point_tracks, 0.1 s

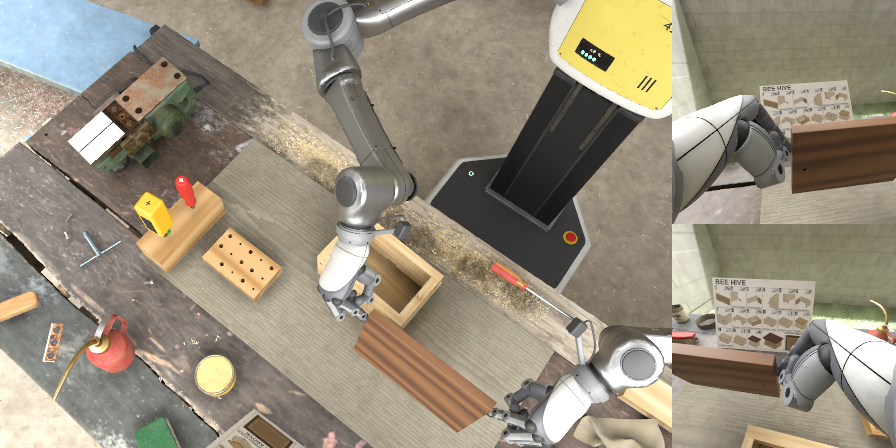R 48 161 1043, 36 69 62, -73 63 -27, 0, tips 23 48 86, 19 51 134, 7 47 81, -11 43 71. L 264 314 981, -65 24 72, 43 -66 61, 0, tips 22 -47 87, 19 -51 134, 6 -47 81, -11 -43 72. Base. Camera 2055, 2 -40 -92
0: (337.7, 270.1, 0.969)
1: (366.2, 310.1, 1.046)
2: (358.1, 317.7, 1.040)
3: (0.023, 0.048, 0.086)
4: (0.019, 0.051, 0.134)
5: (0.007, 0.047, 0.081)
6: (-0.011, 0.043, 0.071)
10: (560.4, 411.3, 0.895)
11: (495.4, 407.1, 0.988)
12: (492.2, 417.4, 0.975)
13: (0.022, -0.047, 0.087)
14: (0.019, -0.051, 0.134)
15: (0.006, -0.047, 0.081)
16: (-0.011, -0.043, 0.072)
base: (0.000, 0.000, 0.000)

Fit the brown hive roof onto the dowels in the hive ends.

0: (324.8, 255.1, 0.978)
1: (355.2, 295.7, 1.054)
2: (347.2, 303.3, 1.049)
3: (0.023, 0.048, 0.087)
4: (0.021, 0.040, 0.130)
6: (-0.011, 0.043, 0.072)
10: (533.5, 387.3, 0.908)
11: (471.4, 384.1, 1.000)
12: (467.7, 393.9, 0.988)
13: (0.023, -0.048, 0.087)
14: (0.019, -0.049, 0.134)
